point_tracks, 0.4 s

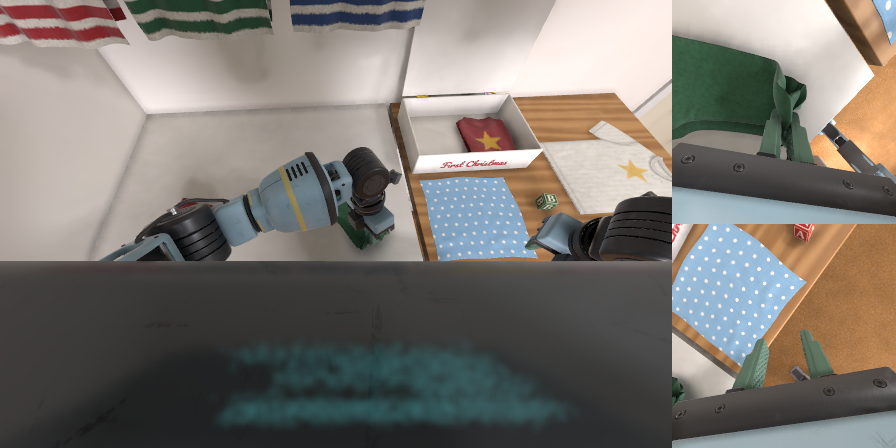R 392 52 483, 22 18 96, 79 54 -28, 40. L 88 30 631, 17 59 79, 51 63 -58, 8. Base. Head 0 62. Camera 728, 0 -47 -88
0: (592.1, 244.2, 0.368)
1: (529.1, 241.8, 0.492)
2: (561.7, 260.2, 0.475)
10: (367.7, 203.6, 0.536)
11: (374.8, 239.2, 0.623)
12: (368.0, 231.6, 0.639)
base: (0.000, 0.000, 0.000)
head: (0.000, 1.081)

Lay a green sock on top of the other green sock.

0: (591.9, 244.0, 0.368)
1: (528.9, 241.7, 0.492)
2: (561.6, 260.2, 0.475)
10: (356.9, 192.0, 0.544)
11: (373.1, 233.1, 0.613)
12: (366.8, 227.6, 0.632)
